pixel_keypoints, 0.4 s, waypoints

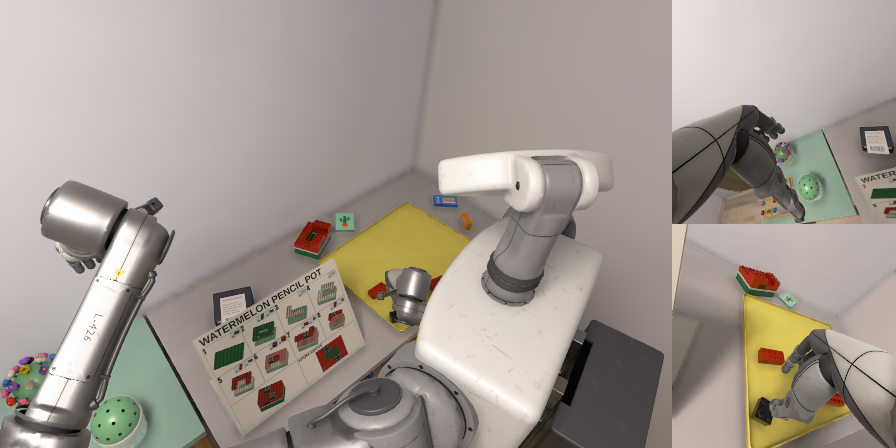R 173 230 1266, 1 73 69, -14 -68 72, 27, tips 14 20 134, 16 81 135, 6 47 80, -11 44 71. L -385 89 705, 1 73 68, 79 41 -46, 104, tips 9 10 133, 25 -112 135, 6 -113 135, -11 -113 131. Base. Camera 1913, -1 -73 -68

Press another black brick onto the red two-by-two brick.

R563590503561637500557615505t500500500i500500500m500500500r500500499 L248499501 B500500500
